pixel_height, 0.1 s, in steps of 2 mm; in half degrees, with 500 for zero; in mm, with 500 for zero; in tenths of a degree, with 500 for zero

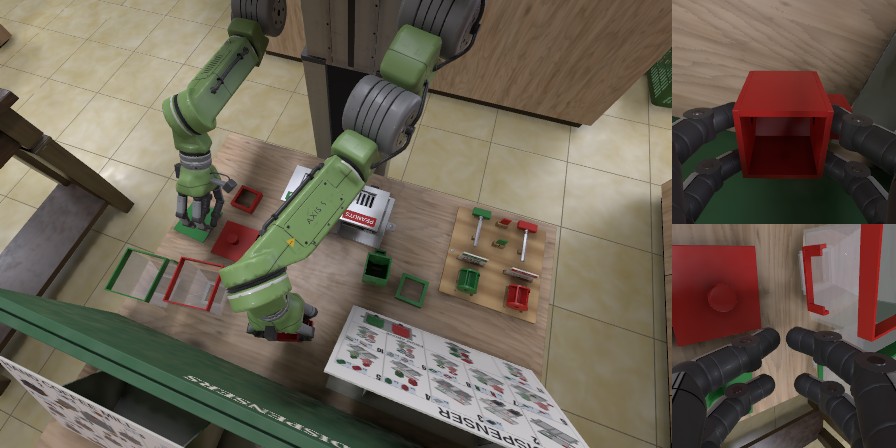R -334 660 303, -18 85 -50, -29 -53 -80, 3, tips 18 -10 147, 18 10 147, -18 15 147, -18 -15 147. L -123 650 68, -2 99 -13, 100 1 -7, 51, tips 18 32 146, 18 -35 146, -18 -34 146, -18 33 146. Base. Camera 1575, -3 91 40, 100 4 0

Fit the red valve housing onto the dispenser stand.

R203221457500500500501i500500500m500501500r500499499 L285324462500500500485t500465486i500549477m500548477r500452477 B499500500
